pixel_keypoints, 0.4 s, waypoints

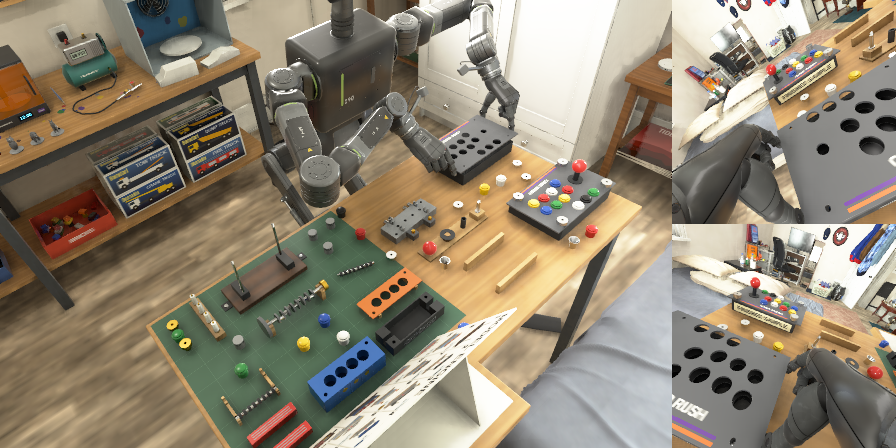R 293 -166 1378, 39 50 77, 62 48 -62, 63, tips 15 -9 122, 15 95 126, 6 44 74, -10 40 66, -21 39 59. L 490 -305 1484, 5 77 64, -63 -47 62, 64, tips 14 8 122, 15 -98 126, 6 -44 74, -10 -40 67, -22 -39 59. Base. Camera 1735, -10 -70 -70

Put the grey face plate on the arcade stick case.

R592372504592405502613421506t503500500i503498501m500500501r500500501l500500500 L665296502647345502670359502t504500501i503500500m500500500r500500501l500500500 B500500500
